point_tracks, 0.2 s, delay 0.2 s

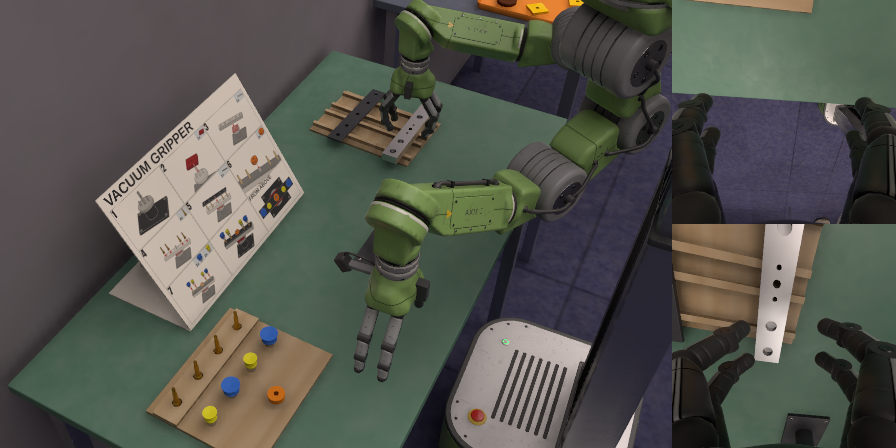R 163 -222 1692, 0 71 71, 95 22 -22, 61, tips 18 -38 146, 18 39 146, -18 40 146, -18 -39 146. L 82 162 1148, -1 70 71, 42 -64 64, 126, tips 18 74 147, 18 -74 147, -18 -74 147, -18 74 147. Base. Camera 1130, 0 -70 -71
0: (412.5, 77.9, 1.607)
1: (390.7, 119.8, 1.700)
2: (426.3, 126.8, 1.683)
3: (0.018, -0.038, 0.146)
4: (0.018, 0.039, 0.146)
5: (-0.018, 0.040, 0.146)
6: (-0.018, -0.039, 0.146)
10: (394.3, 278.6, 1.063)
11: (407.0, 296.5, 1.195)
12: (370.3, 367.2, 1.102)
13: (0.018, 0.074, 0.147)
14: (0.018, -0.074, 0.147)
15: (-0.018, -0.074, 0.147)
16: (-0.018, 0.074, 0.147)
base: (0.000, 0.000, 0.000)

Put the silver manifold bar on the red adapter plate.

0: (414.4, 70.2, 1.645)
1: (394.2, 109.5, 1.744)
2: (426.8, 120.2, 1.716)
3: (0.018, -0.039, 0.146)
4: (0.018, 0.040, 0.146)
5: (-0.018, 0.039, 0.146)
10: (394.2, 278.4, 1.063)
11: (407.0, 296.3, 1.195)
12: (370.3, 367.0, 1.102)
